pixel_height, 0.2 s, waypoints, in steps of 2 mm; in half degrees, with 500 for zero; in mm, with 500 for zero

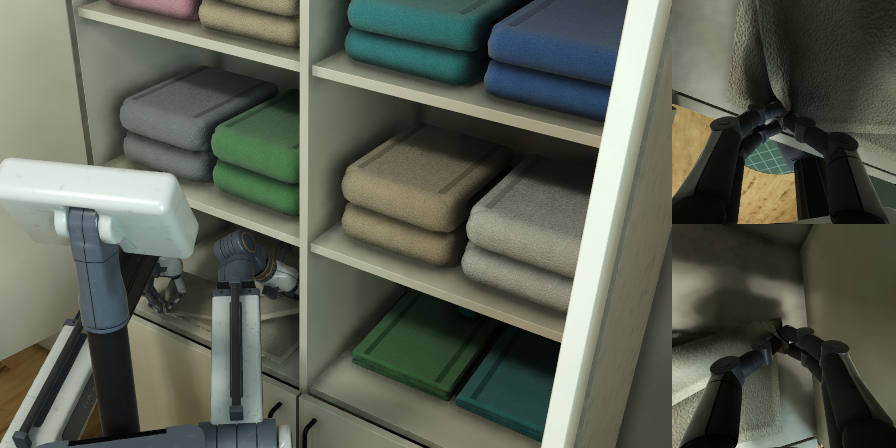R -37 1079 1516, 57 73 36, 78 -36 -51, 0, tips 0 -11 145, 12 4 147, -12 9 148. L -359 1146 1577, -2 100 1, 98 2 -20, 0, tips 0 8 143, 12 -9 145, -12 -8 145. Camera 2026, 1 51 86, 100 -2 0

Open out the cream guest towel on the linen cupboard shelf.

R307298474500500500499t500513494i500490495m500487495 L162297446520507493500t500491496i500508497m500508497
